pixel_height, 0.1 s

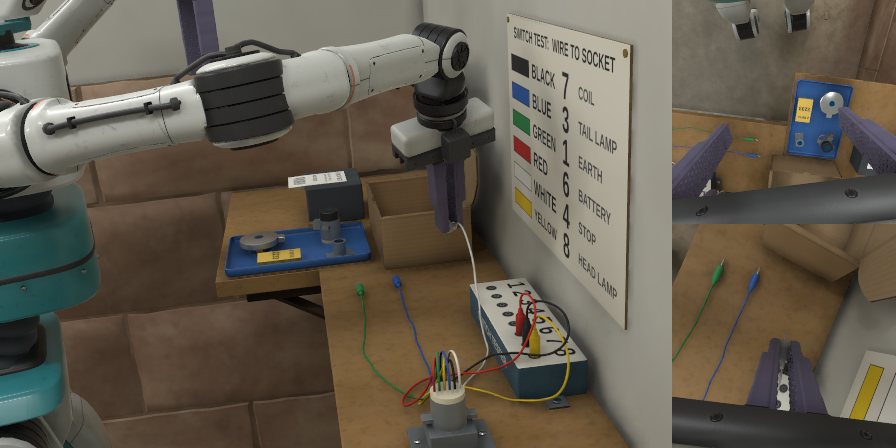R 122 376 1067, 5 95 31, 94 -15 32, 11. L -214 156 1208, 0 100 0, -34 0 94, 128. Camera 507, -3 33 94, 100 10 0

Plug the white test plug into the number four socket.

R452210150485493492489 L203071351
